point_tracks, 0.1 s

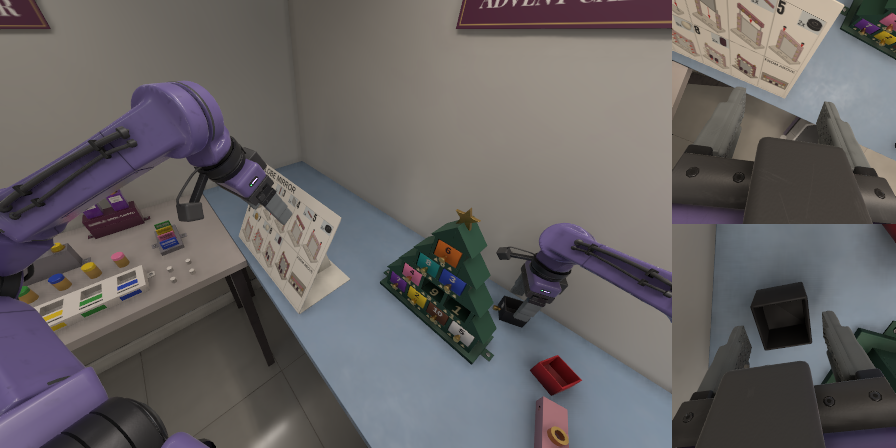R 479 205 635, 0 78 62, -42 57 -71, 72. L -129 -31 470, 28 46 84, 80 37 -47, 72. Base. Camera 1468, 0 -78 -62
0: (543.6, 271.2, 0.560)
1: (517.0, 288.2, 0.667)
2: (521.3, 316.5, 0.602)
10: (227.7, 166.4, 0.369)
11: (285.1, 215.5, 0.449)
12: (253.0, 199.1, 0.492)
base: (0.000, 0.000, 0.000)

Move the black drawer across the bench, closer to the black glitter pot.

0: (538.3, 277.6, 0.576)
1: (513.2, 293.2, 0.683)
2: (516.7, 321.2, 0.618)
10: (227.8, 166.3, 0.369)
11: (285.1, 215.5, 0.449)
12: (253.0, 199.1, 0.492)
